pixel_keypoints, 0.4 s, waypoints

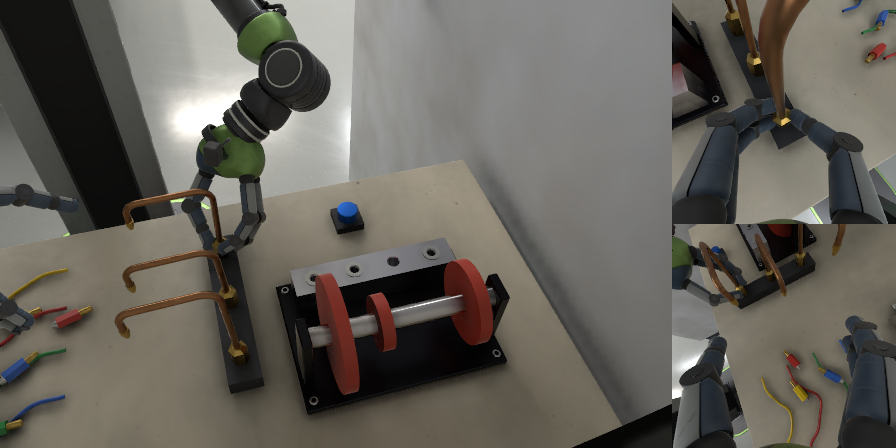R -321 38 641, 68 47 57, -10 82 -56, 126, tips 0 -75 146, 12 74 147, -12 74 147. L -154 23 778, -16 98 10, -97 -17 19, 10, tips 0 13 144, 12 -12 145, -12 -16 146. Base. Camera 658, 1 -65 -76

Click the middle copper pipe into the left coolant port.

R114471500230470500180642500 L395367473374503472389507475t500485493i500511496m500518492 B500499500
